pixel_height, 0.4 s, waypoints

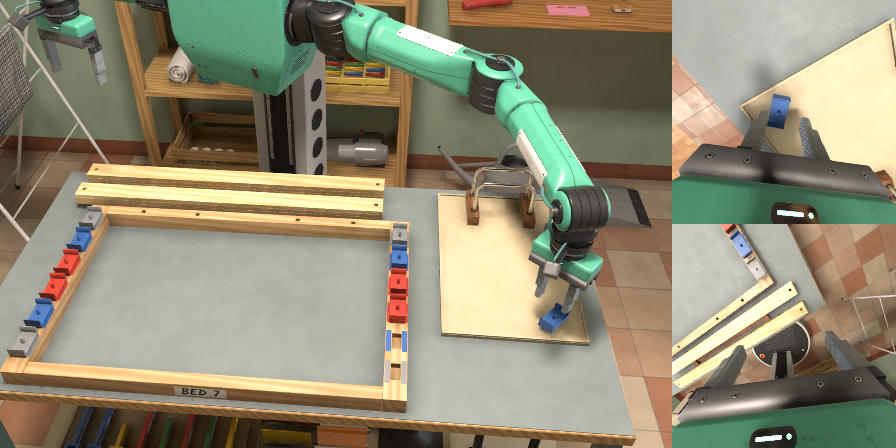R -526 691 1277, 0 100 0, -89 0 46, 110. L 390 929 872, -1 100 0, -71 0 70, 45. Base. Camera 1012, 0 65 76, 100 0 0

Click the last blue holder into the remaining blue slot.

R077072321 L558303068500501499500 B500500500
